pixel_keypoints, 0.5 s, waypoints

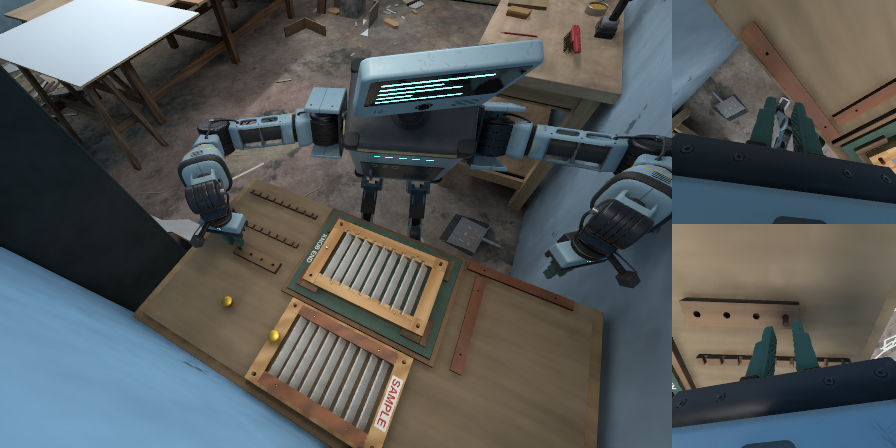R -293 51 876, 6 55 83, -98 -14 17, 20. L 528 116 720, 6 55 83, -98 19 -5, 20. Base. Camera 1675, -6 -55 -83

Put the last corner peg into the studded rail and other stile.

R387498528408532525396529524 L748534500 B500500500
